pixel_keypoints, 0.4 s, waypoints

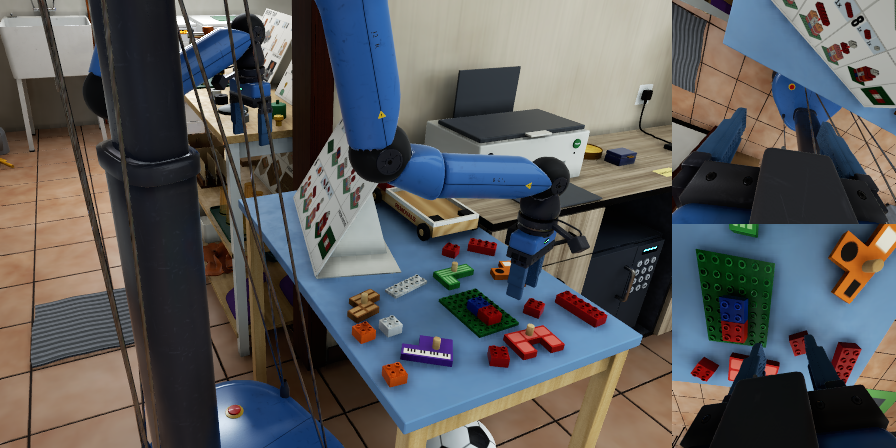R 361 119 1047, -3 89 45, 69 -30 65, 52. L -194 -207 1245, -3 89 45, 67 35 -65, 94. Base. Camera 631, 3 -89 -45

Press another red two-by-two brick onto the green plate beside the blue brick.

R710520509692612507704588511 L413286500 B500500500
